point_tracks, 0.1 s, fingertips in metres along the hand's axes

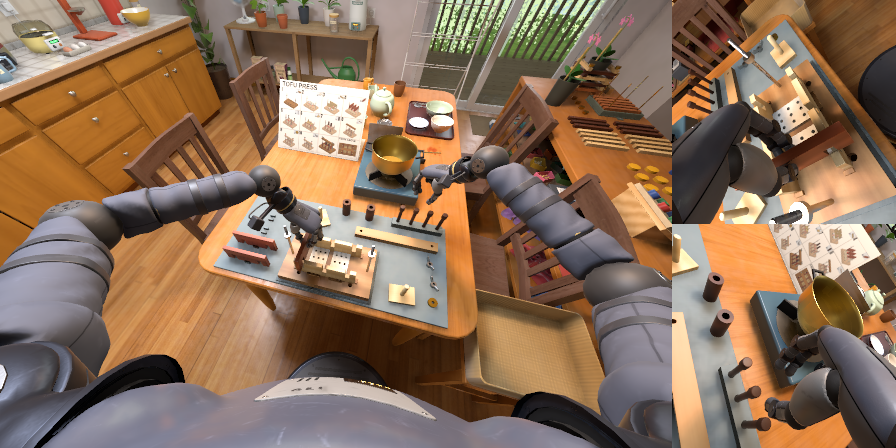R 278 -90 709, 0 59 81, -50 -70 51, 34, tips 15 22 125, 24 71 125, 6 71 126, -10 40 66, -21 39 59. L -88 51 662, -11 58 81, -97 -24 4, 7, tips 15 -35 124, 23 -57 126, 6 -58 125, -10 -43 55, -22 -42 51. Base. Camera 700, 0 -59 -81
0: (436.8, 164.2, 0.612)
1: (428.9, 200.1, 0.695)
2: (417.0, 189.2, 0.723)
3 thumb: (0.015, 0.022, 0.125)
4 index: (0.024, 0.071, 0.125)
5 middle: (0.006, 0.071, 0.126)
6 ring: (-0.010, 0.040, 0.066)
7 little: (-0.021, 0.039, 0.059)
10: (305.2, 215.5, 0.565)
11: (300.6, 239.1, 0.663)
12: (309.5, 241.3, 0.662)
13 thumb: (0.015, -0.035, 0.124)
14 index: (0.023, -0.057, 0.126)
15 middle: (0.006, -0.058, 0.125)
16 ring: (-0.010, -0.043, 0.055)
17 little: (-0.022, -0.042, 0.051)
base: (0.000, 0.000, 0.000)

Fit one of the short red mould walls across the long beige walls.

0: (436.9, 164.2, 0.612)
1: (429.0, 200.1, 0.696)
2: (417.1, 189.3, 0.723)
4 index: (0.023, 0.071, 0.126)
5 middle: (0.006, 0.072, 0.126)
10: (305.4, 216.6, 0.570)
11: (302.0, 240.2, 0.667)
12: (308.5, 241.8, 0.666)
13 thumb: (0.017, -0.053, 0.117)
14 index: (0.021, -0.045, 0.121)
15 middle: (0.005, -0.050, 0.121)
16 ring: (-0.010, -0.044, 0.055)
17 little: (-0.021, -0.041, 0.051)
